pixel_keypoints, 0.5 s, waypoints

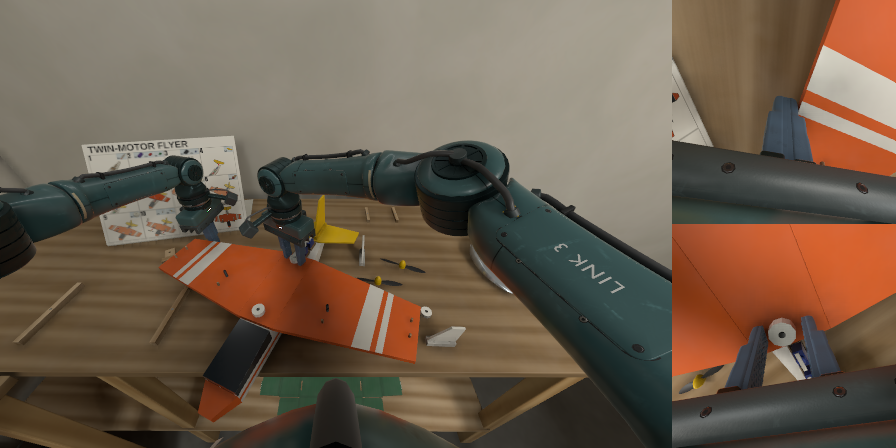R -101 78 558, 2 79 62, -83 -32 45, 34. L -338 46 639, 0 78 62, -15 61 -77, 0. Base. Head 0 38. Camera 494, 0 -79 -61

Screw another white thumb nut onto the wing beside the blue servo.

R450486499467539544448553457 L362469500375528495381518505 B500500500
